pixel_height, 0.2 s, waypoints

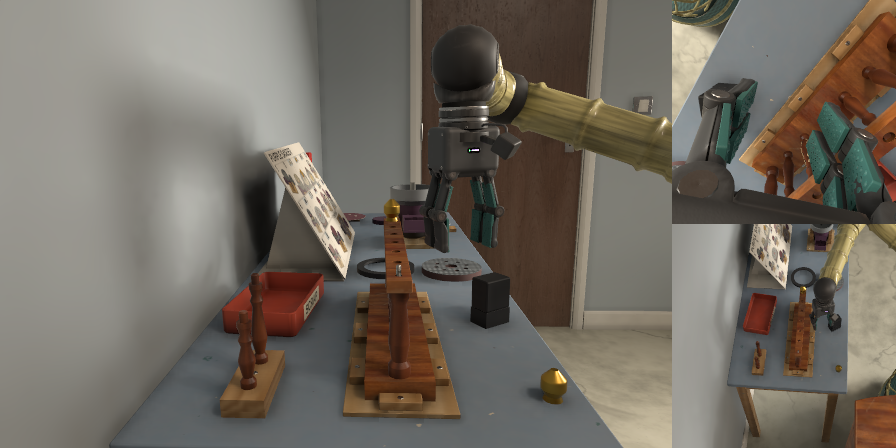R 168 160 661, 0 100 0, -96 0 -27, 60. Camera 321, -1 21 98, 100 3 0

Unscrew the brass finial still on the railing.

R444217178500518500500
